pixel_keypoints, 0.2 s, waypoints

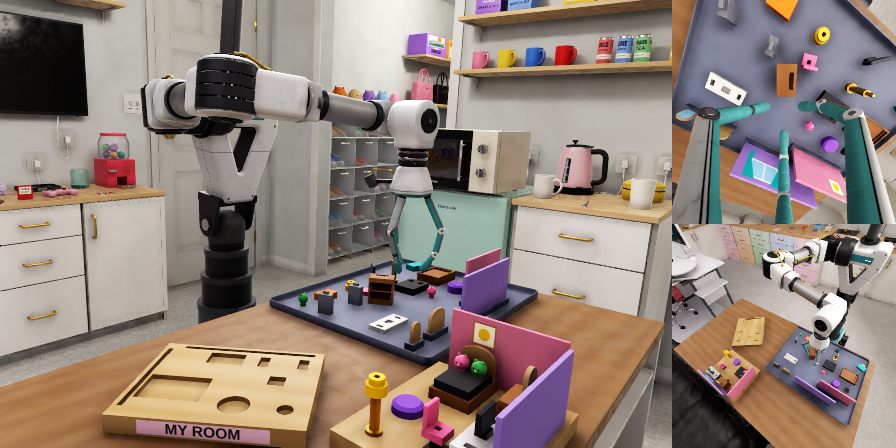R 146 83 1048, -3 98 20, 63 -14 76, 50, tips 0 -32 199, 27 16 200, -27 16 200. Base. Camera 374, 3 -98 -20

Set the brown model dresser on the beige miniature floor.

R555473509540563508561552510t500500500i500500500m500500500 B500500500
